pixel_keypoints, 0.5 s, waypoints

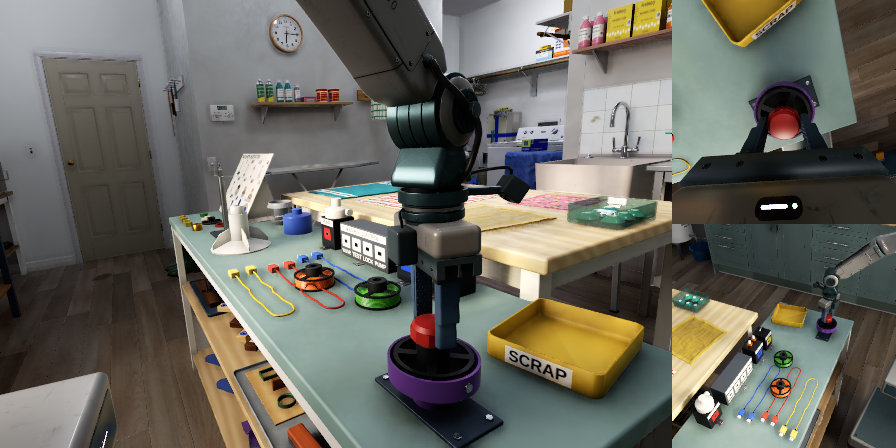R 108 111 424, 6 97 22, 20 20 -96, 46. Base. Camera 300, -6 -98 -21

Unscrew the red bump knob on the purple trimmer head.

R595482498581620514614668477 B500500500
